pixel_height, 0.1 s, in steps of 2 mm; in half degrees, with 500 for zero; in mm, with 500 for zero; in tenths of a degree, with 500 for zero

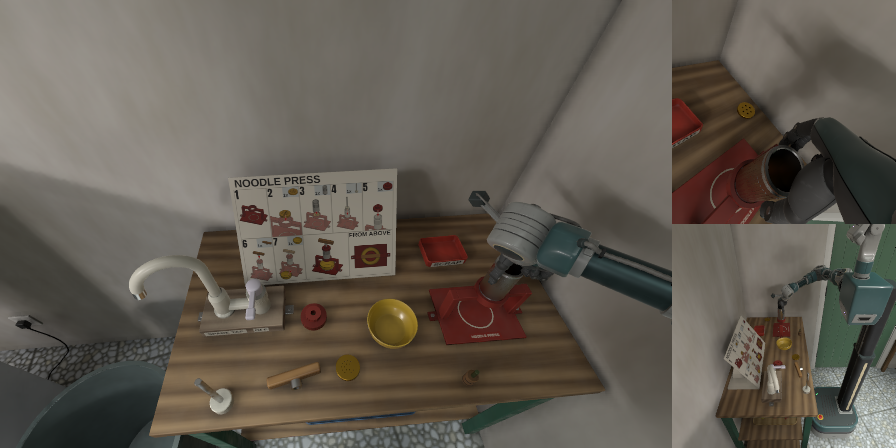R 363 543 346, -1 100 0, 92 1 38, 67, tips 15 5 125, 24 87 125, 6 87 125, -10 41 61, -22 40 55. Base. Camera 1543, 0 75 66, 100 0 0

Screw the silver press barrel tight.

R509271500500457500499t500502500i500500500m500500500r500500503l500500503 B500500500
